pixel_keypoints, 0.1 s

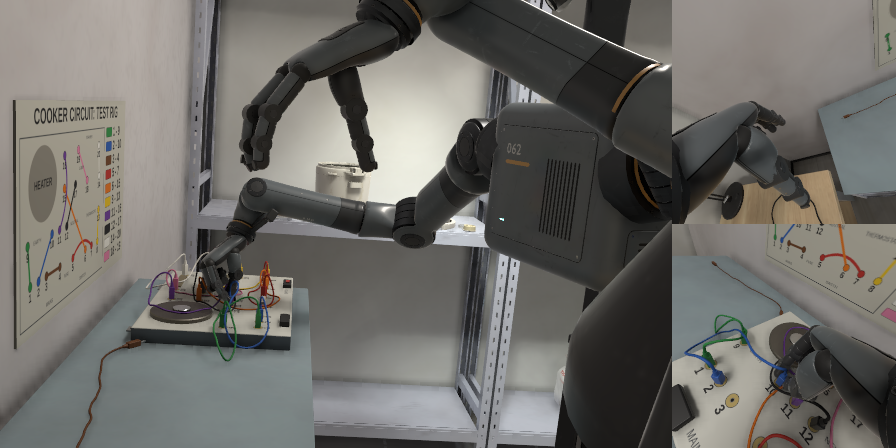R -225 154 1413, 18 97 -13, -86 10 -50, 0, tips 4 42 120, 24 49 123, 6 45 64, -14 43 56. L -24 -65 663, -8 98 17, 93 1 37, 96, tips 17 13 122, 29 -106 123, 6 -107 125, -18 -107 121. Base. Camera 468, 8 -98 -17

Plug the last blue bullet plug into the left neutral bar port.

R382525501397608501385611499t516524490i499478487r500500500 L484209501
